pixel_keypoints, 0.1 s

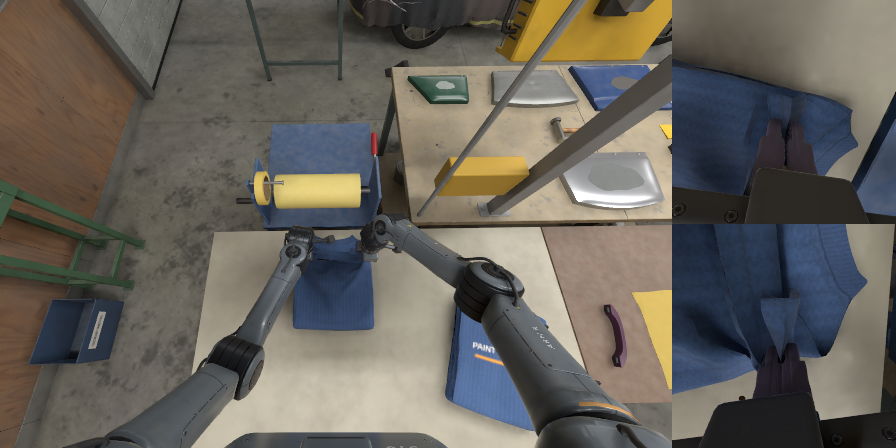R 112 108 969, 0 33 95, -1 -95 33, 4. L -104 109 969, -1 32 95, -1 -95 32, 7. Base. Head 0 69. Camera 980, 0 -36 -93

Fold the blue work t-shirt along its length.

R533530500529545502529539498 L468530501471539499471544503 B500500500
